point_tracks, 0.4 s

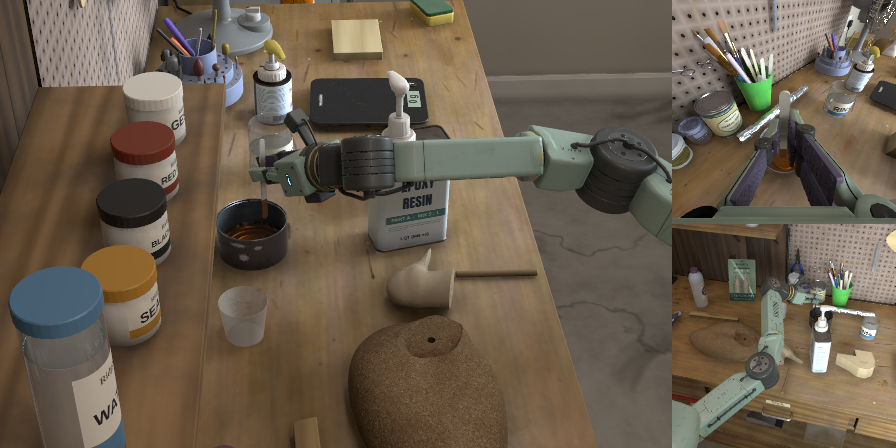R -106 -77 1650, -60 1 80, 73 -41 55, 8. Base. Camera 1980, 0 -81 -59
0: (310.5, 167.1, 1.554)
1: (255.9, 174.6, 1.642)
2: (270.4, 167.2, 1.658)
base: (0.000, 0.000, 0.000)

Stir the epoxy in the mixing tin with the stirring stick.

0: (376.5, 195.5, 1.483)
1: (314.0, 203.9, 1.568)
2: (323.7, 197.7, 1.580)
